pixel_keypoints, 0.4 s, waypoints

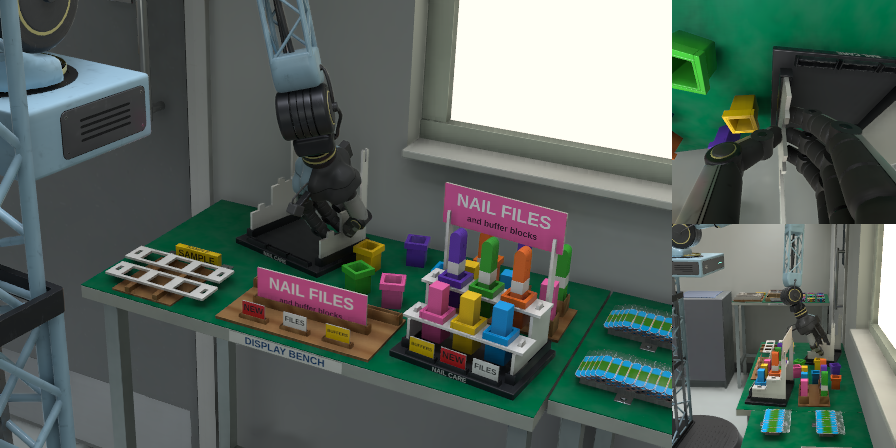R 12 1 1851, 22 64 74, -78 -35 53, 0, tips 0 -13 174, 30 9 177, 0 9 177, -30 8 177. Camera 1605, 2 -91 -41

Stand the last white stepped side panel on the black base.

R491433500511505499500497501t500495500i500505500m500505500r500505500
